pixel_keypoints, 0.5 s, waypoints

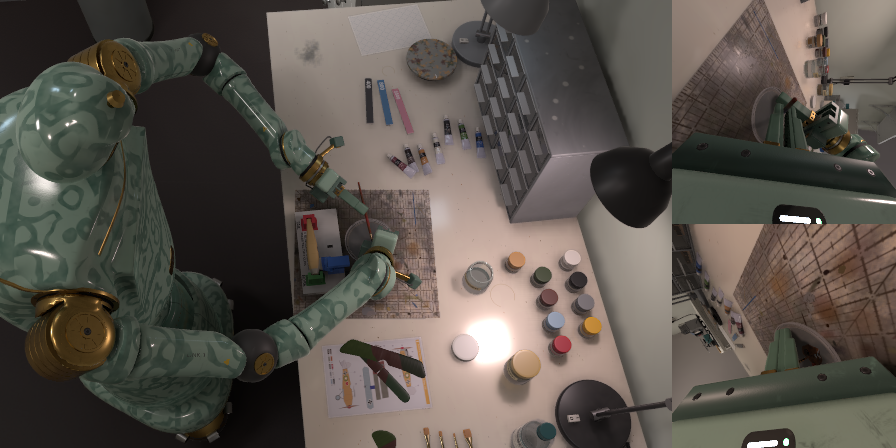R 116 34 1473, 21 -34 92, -23 89 38, 0. L 56 -35 1454, 76 60 23, 18 15 -97, 4. Base. Camera 1354, 3 -44 -90

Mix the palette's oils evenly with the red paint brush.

R542552505550517505548529505 L483423503525473505523472500 B500500500
